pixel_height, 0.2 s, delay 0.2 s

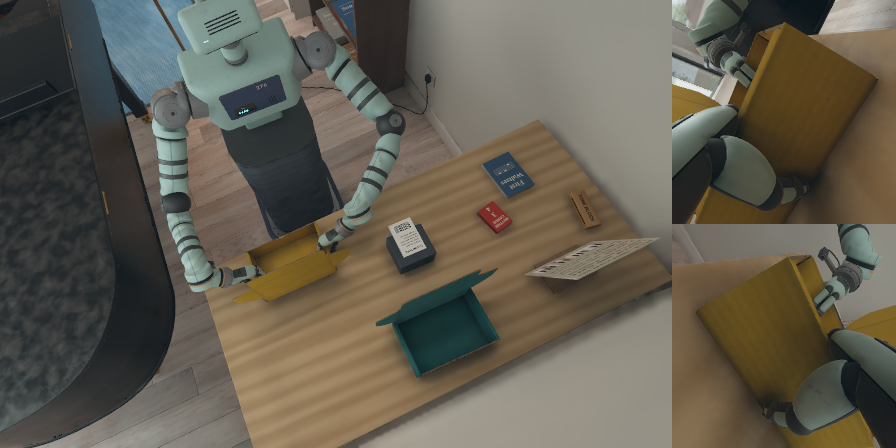R -383 1232 336, 30 94 -17, 88 -21 42, 9, tips 10 29 103, 18 50 104, 4 50 105. L -163 1231 424, -10 94 -33, 92 21 32, 9, tips 12 -26 104, 18 -48 105, 3 -48 105. Base. Camera 1250, -10 92 39, 99 11 0

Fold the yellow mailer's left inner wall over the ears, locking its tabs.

R261281002499500500504t501499500i500502500m500503500 L326254002500500499503t501502500i500497500m500498500 B500500500
